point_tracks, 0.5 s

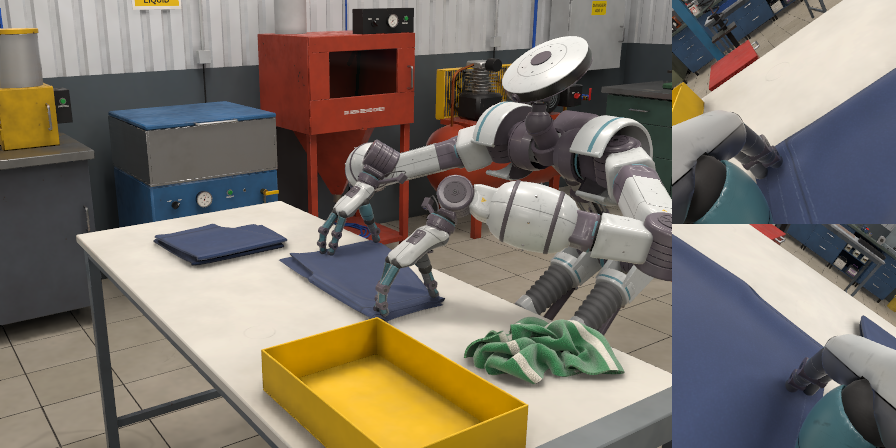R 43 55 2041, 2 96 28, -84 17 -51, 119, tips 21 -24 147, 30 130 153, 6 141 153. L 158 166 1647, 1 96 29, 85 -16 50, 119, tips 21 17 151, 30 -131 153, 6 -131 155. Base. Camera 658, -1 -96 -29
0: (350.2, 200.9, 2.007)
1: (371.3, 238.5, 2.076)
2: (329.4, 247.6, 2.005)
3: (0.021, -0.024, 0.147)
4: (0.030, 0.130, 0.153)
5: (0.006, 0.141, 0.153)
10: (406.8, 246.4, 1.612)
11: (430.4, 290.9, 1.682)
12: (380.5, 304.3, 1.612)
13: (0.021, 0.017, 0.151)
14: (0.030, -0.131, 0.153)
15: (0.006, -0.131, 0.155)
base: (0.000, 0.000, 0.000)

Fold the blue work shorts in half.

0: (352.6, 200.8, 2.011)
1: (373.3, 238.3, 2.080)
2: (332.4, 247.3, 2.010)
3: (0.022, -0.010, 0.153)
4: (0.030, 0.128, 0.154)
5: (0.006, 0.126, 0.155)
10: (409.4, 245.6, 1.614)
11: (432.9, 290.0, 1.684)
12: (383.2, 303.4, 1.614)
13: (0.021, 0.015, 0.152)
14: (0.030, -0.130, 0.154)
15: (0.006, -0.130, 0.155)
